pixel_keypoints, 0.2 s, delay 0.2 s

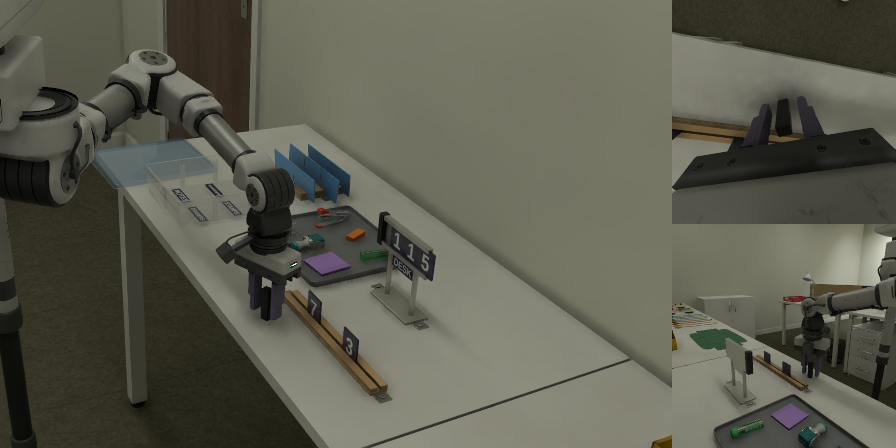R -122 144 1531, -7 89 45, -79 -32 52, 36. Camera 846, 7 -89 -45

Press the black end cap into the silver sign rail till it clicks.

R431536502434630508425623496
